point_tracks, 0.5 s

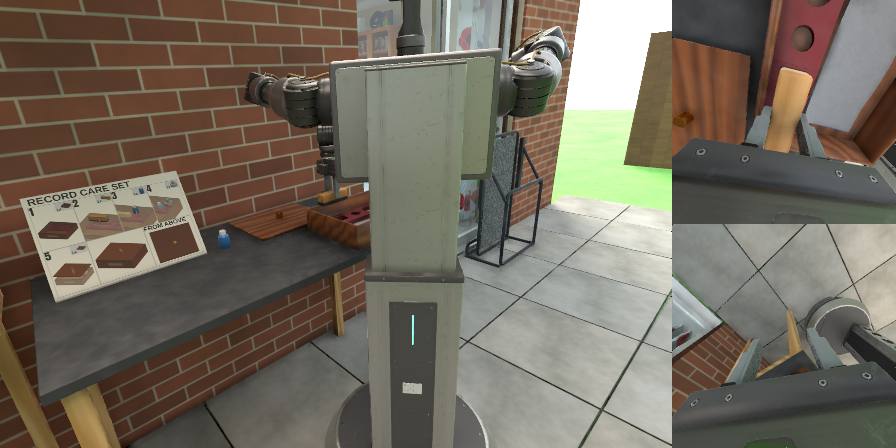R 504 -215 1370, 7 94 35, 27 32 -91, 62. L -13 -115 1344, 7 93 35, 65 22 -72, 35. Base. Camera 491, -7 -94 -35
0: (470.6, 133.5, 1.328)
1: (462.3, 164.1, 1.407)
2: (475.4, 168.0, 1.333)
10: (329.2, 159.7, 1.302)
11: (336.5, 193.2, 1.325)
12: (326.9, 190.8, 1.364)
base: (0.000, 0.000, 0.000)

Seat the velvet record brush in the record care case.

0: (470.6, 133.6, 1.329)
1: (462.2, 164.2, 1.408)
2: (475.3, 168.1, 1.333)
10: (330.5, 177.2, 1.315)
11: (336.6, 209.9, 1.340)
12: (328.9, 207.5, 1.373)
